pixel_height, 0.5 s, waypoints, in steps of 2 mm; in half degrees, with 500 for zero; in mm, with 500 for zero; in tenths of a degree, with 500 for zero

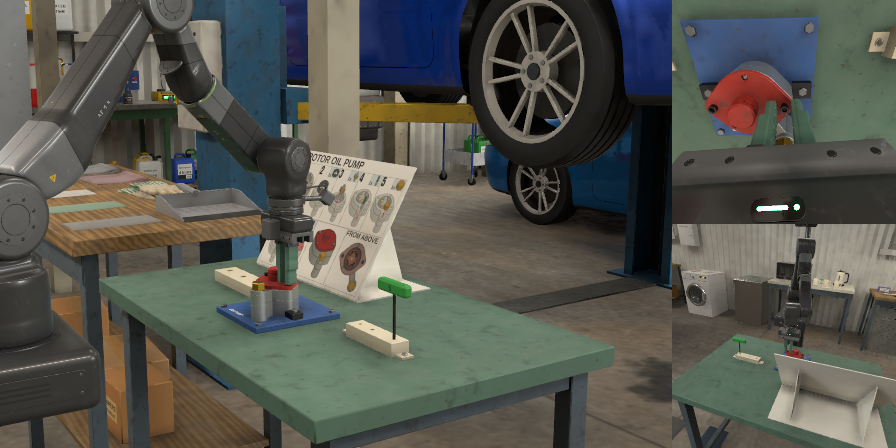R -94 412 1651, 0 100 0, 59 0 -81, 16. Base. Camera 1298, 0 19 98, 100 1 0

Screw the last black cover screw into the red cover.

R286276442501519500484 B500500500
